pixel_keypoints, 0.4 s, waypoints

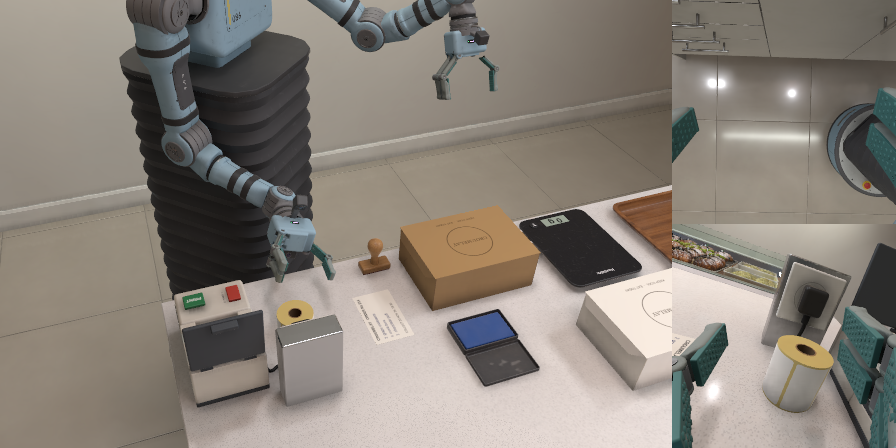R -55 86 1187, 28 56 -78, -91 -9 -40, 85. L 310 -299 1498, 13 96 26, -93 21 -29, 120. Camera 1780, 0 -78 -62

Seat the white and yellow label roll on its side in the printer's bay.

R464507509490574501435571530 L627228500
